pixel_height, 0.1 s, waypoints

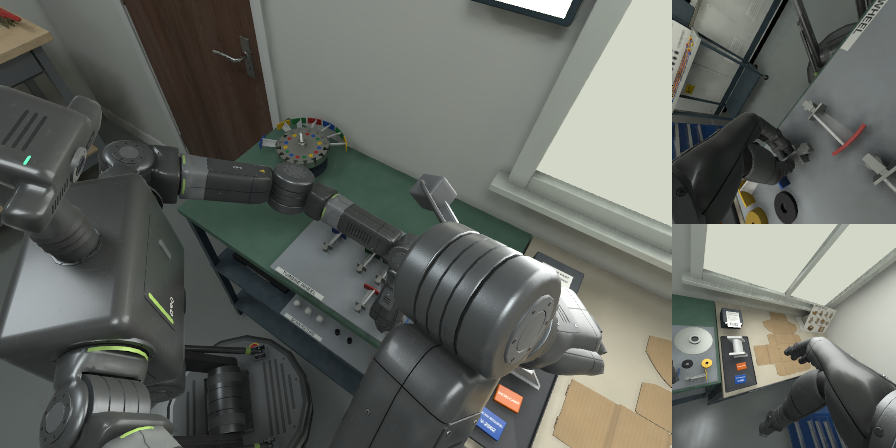R 176 403 139, 0 100 0, 98 0 22, 96, tips 15 -12 123, 21 106 124, 4 106 125, -13 107 122, -28 104 102. L 125 914 382, 32 95 4, 67 -26 69, 2, tips 15 -37 124, 23 -54 126, 7 -55 125, -10 -40 64, -21 -39 58. Base. Camera 943, -1 80 59, 100 1 0

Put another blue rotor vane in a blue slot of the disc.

R509343541500500500500 L390317029500501500498t501484494i498508497m499506497r500500496l501499497 B500500500
